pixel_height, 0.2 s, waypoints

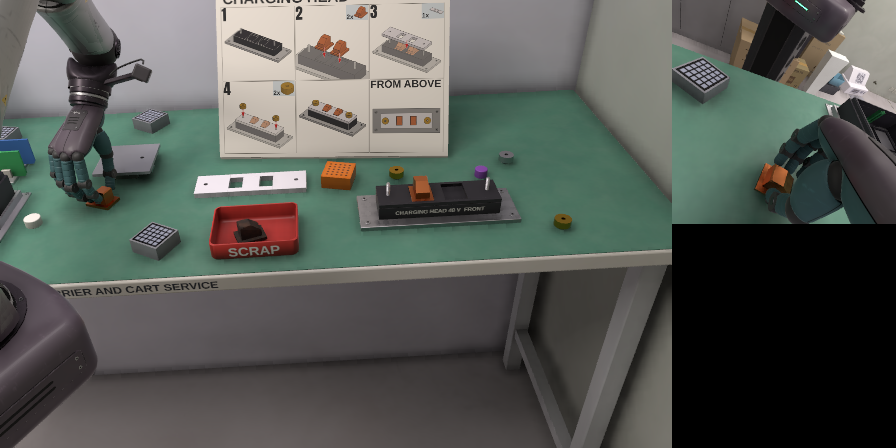R -410 544 855, 10 99 -7, -34 -3 -94, 25, tips 15 25 124, 21 65 125, 4 64 125, -13 63 122, -27 71 110. Base. Camera 572, -2 59 81, 100 4 0

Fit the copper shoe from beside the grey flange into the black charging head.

R100189028500500500492t500503500i500496500m500495500r500494500l500495500 B500500500
